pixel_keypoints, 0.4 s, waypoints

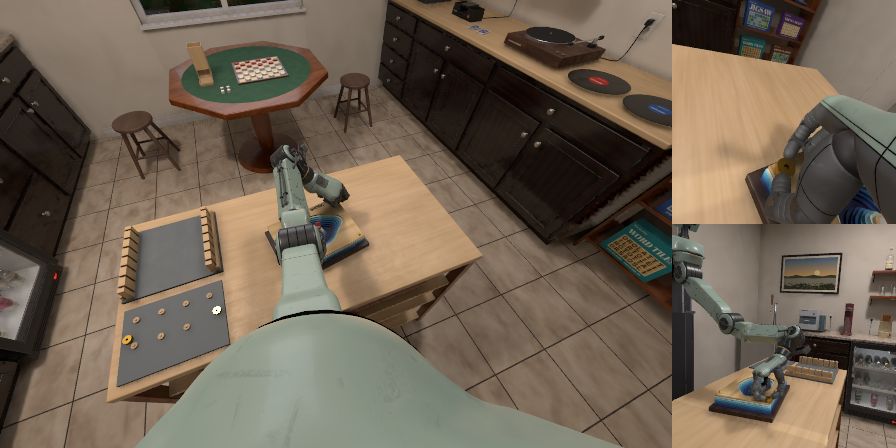R -11 -93 976, 12 42 90, 94 24 -23, 12, tips 22 35 128, 24 77 130, 8 54 76, -14 52 68. Base. Camera 796, 0 -59 -81

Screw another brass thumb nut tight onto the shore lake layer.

R494438496490462496502462502t500497500i500504500m500499506r500498505 B500500500
